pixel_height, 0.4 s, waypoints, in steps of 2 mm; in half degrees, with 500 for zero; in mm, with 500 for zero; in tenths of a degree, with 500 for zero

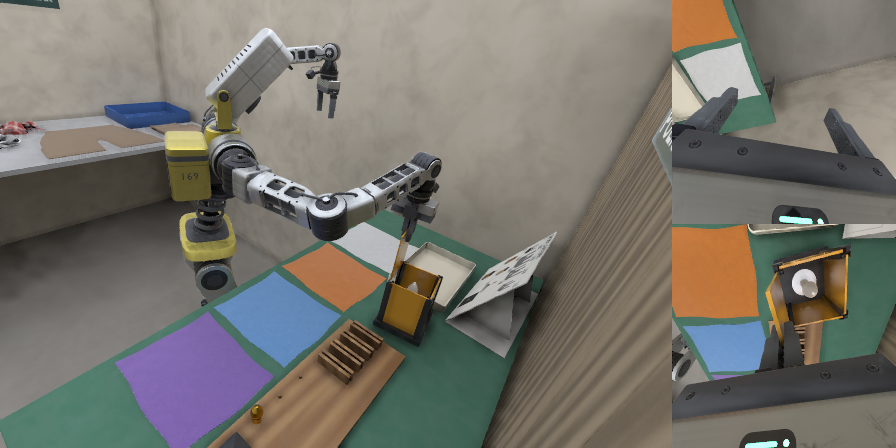R 260 473 793, 0 100 1, 87 0 -49, 3. L -8 283 1366, 0 100 0, -41 0 91, 110. Base. Camera 1596, 6 50 86, 99 -13 0

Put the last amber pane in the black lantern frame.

R405238556500500500497 L324110656
